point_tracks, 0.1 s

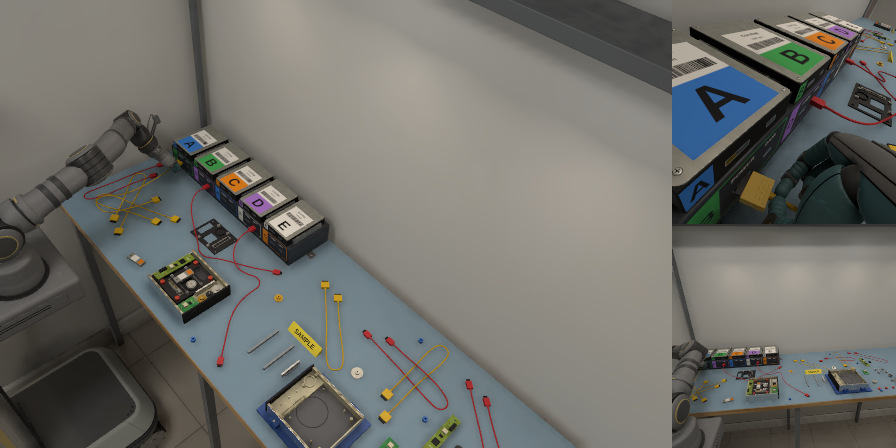R -531 -186 1743, 5 31 95, 73 63 -25, 0, tips 15 30 91, 16 42 92, 6 38 55. Base. Camera 1203, 10 -69 -72
0: (160.9, 150.7, 1.629)
1: (172.1, 164.9, 1.746)
2: (176.1, 168.5, 1.741)
3: (0.015, 0.030, 0.091)
4: (0.016, 0.042, 0.092)
5: (0.006, 0.038, 0.055)
base: (0.000, 0.000, 0.000)

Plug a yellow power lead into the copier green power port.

0: (158.8, 149.7, 1.631)
1: (172.4, 164.0, 1.748)
2: (175.5, 168.2, 1.741)
3: (0.015, 0.034, 0.089)
4: (0.017, 0.038, 0.089)
